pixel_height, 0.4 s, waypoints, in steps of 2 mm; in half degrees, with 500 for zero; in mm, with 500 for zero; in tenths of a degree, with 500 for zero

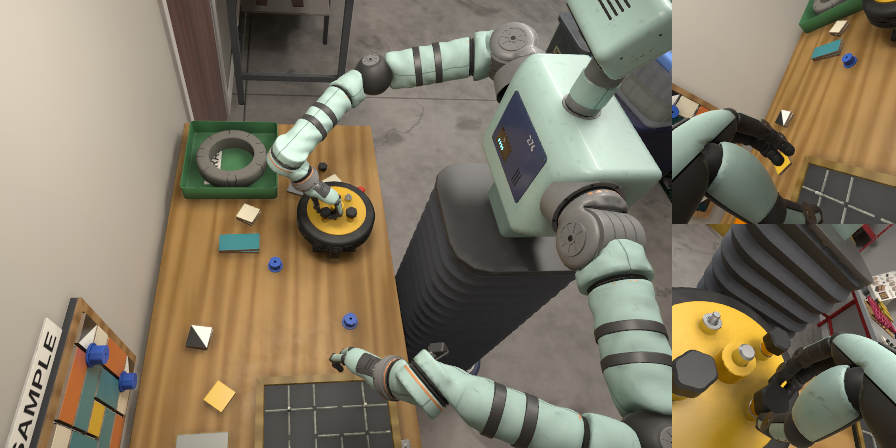R 53 892 640, 0 100 1, 94 0 -34, 21, tips 12 23 104, 20 57 105, 5 56 105. L 109 795 219, 1 100 0, 86 -1 -51, 47, tips 13 -9 105, 20 -69 106, 6 -69 105. Base. Camera 1898, 7 83 56, 100 -9 0

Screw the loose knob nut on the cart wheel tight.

R324210503500603501485t503521493i499490497m500490496 L356373551500500500501t500500500i500500500m500501500 B500500500
